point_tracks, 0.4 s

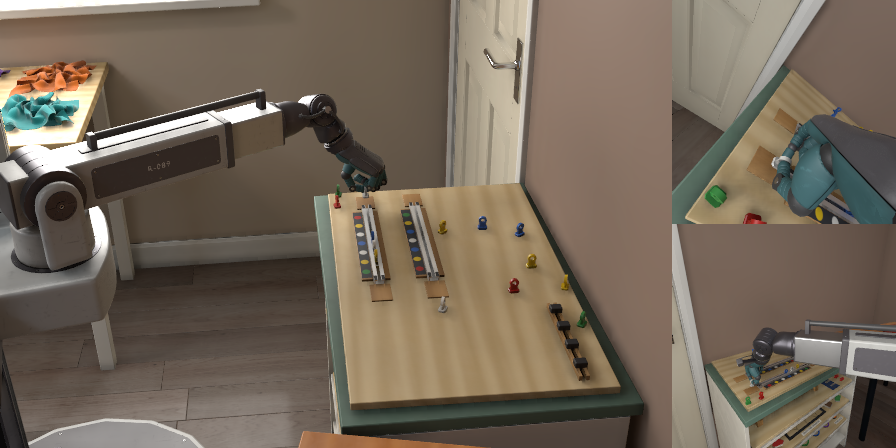R 64 -65 2050, -4 86 50, 100 4 0, 0, tips 18 41 104, 20 54 103, 7 33 70, -8 28 64, -17 31 56. Base. Camera 1793, -3 -87 -50
0: (366.8, 144.1, 1.990)
1: (359.4, 193.4, 2.050)
2: (368.5, 193.8, 2.050)
3: (0.018, 0.041, 0.104)
4: (0.020, 0.054, 0.103)
5: (0.007, 0.033, 0.070)
6: (-0.008, 0.028, 0.064)
7: (-0.017, 0.031, 0.056)
base: (0.000, 0.000, 0.000)

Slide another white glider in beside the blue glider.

0: (366.7, 149.0, 1.995)
1: (359.2, 197.9, 2.056)
2: (368.5, 198.3, 2.056)
3: (0.023, 0.068, 0.077)
4: (0.027, 0.029, 0.075)
5: (0.007, 0.032, 0.071)
6: (-0.008, 0.028, 0.063)
7: (-0.017, 0.031, 0.058)
